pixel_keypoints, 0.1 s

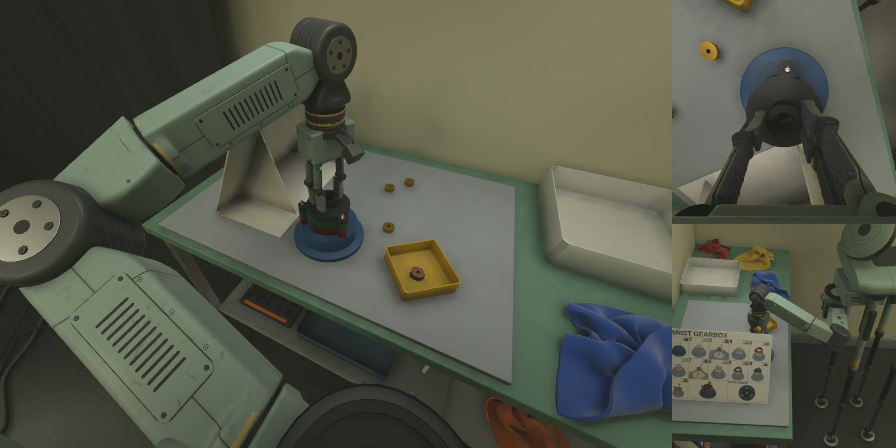R -16 -58 528, 0 71 71, -80 42 -42, 37. Base. Head 18 45. Camera 460, 0 -71 -71

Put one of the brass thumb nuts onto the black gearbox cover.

R489374506501450502481464508 B500500500 E500500
